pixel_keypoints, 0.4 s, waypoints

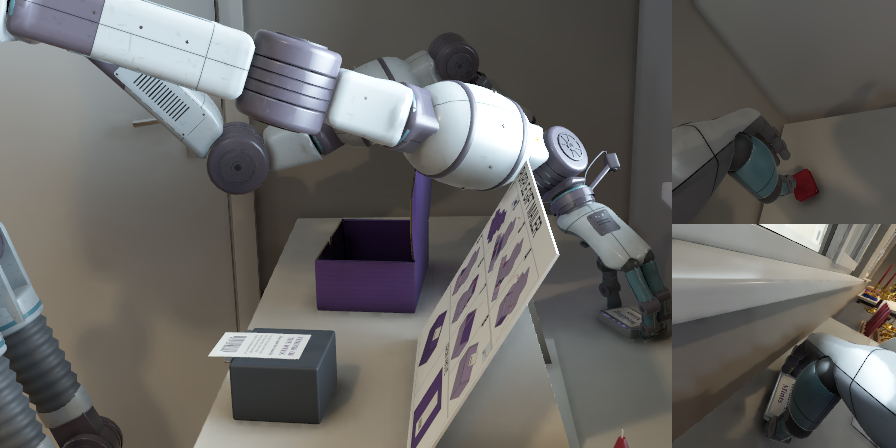R 436 127 1395, 28 90 33, 30 25 -92, 81, tips 22 6 153, 30 107 155, 6 108 154. L 339 -108 1860, 4 96 28, -89 16 -42, 26, tips 21 -34 153, 30 -81 155, 6 -81 154. Base. Camera 543, -4 -96 -27

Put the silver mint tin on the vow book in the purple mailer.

R781500496778596491812624502t501515500i500490500m500494500 L672326500660419499682414501t500500500i500499500m500500500 B500500500
